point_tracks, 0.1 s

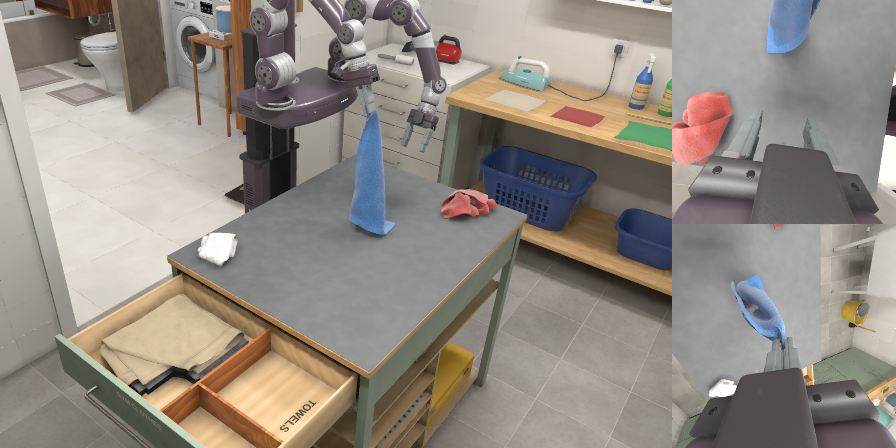R 98 -344 1787, 26 92 31, 77 0 -64, 5. L 275 -276 2122, -33 94 10, -81 -33 49, 60. Base. Camera 1911, 4 -85 -52
0: (358.2, 67.4, 1.749)
1: (364.6, 108.0, 1.795)
2: (371.4, 107.0, 1.779)
10: (424.2, 112.6, 2.110)
11: (402.9, 142.1, 2.142)
12: (422.6, 148.2, 2.103)
base: (0.000, 0.000, 0.000)

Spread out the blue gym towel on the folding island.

0: (358.2, 67.4, 1.749)
1: (364.5, 108.0, 1.795)
2: (371.6, 106.9, 1.778)
10: (424.2, 112.6, 2.110)
11: (402.9, 142.1, 2.142)
12: (422.5, 148.2, 2.103)
